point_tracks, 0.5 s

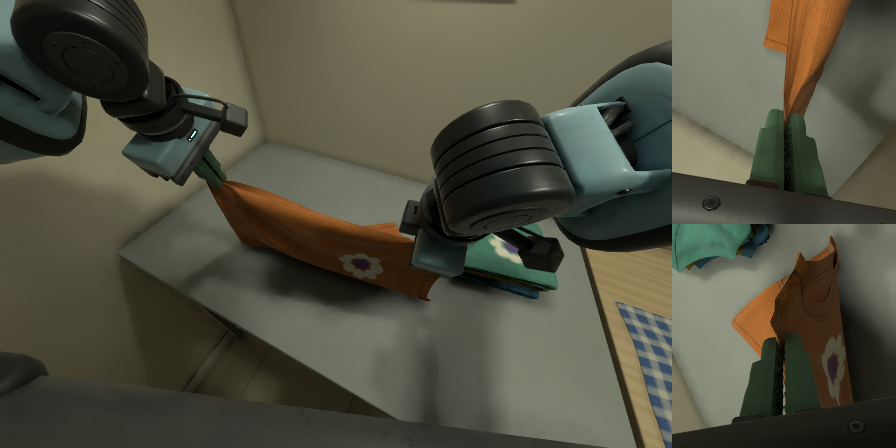R 137 33 353, 13 33 94, -31 91 -27, 4. L -200 -78 373, -3 35 94, -32 89 -34, 3. Base. Head 6 49. Camera 1255, 0 -66 -75
0: (447.4, 217.1, 0.241)
1: (423.2, 236.7, 0.357)
2: (420.1, 251.1, 0.350)
10: (166.1, 120.3, 0.260)
11: (211.2, 182.1, 0.369)
12: (218.2, 170.7, 0.377)
base: (0.000, 0.000, 0.000)
head: (0.100, 0.851)

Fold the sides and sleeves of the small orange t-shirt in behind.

0: (443.6, 215.4, 0.262)
1: (419.3, 244.0, 0.373)
2: (416.5, 258.2, 0.363)
10: (169.1, 138.4, 0.268)
11: (206.6, 200.9, 0.369)
12: (215.4, 189.0, 0.381)
